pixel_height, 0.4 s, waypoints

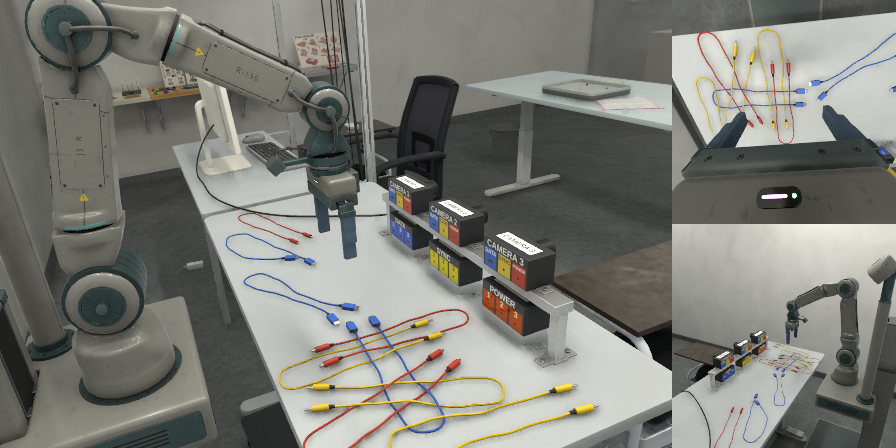R -34 376 809, 0 100 0, -37 0 93, 110. Base. Camera 609, -4 40 92, 100 9 0

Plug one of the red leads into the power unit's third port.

R338269170 B500500500
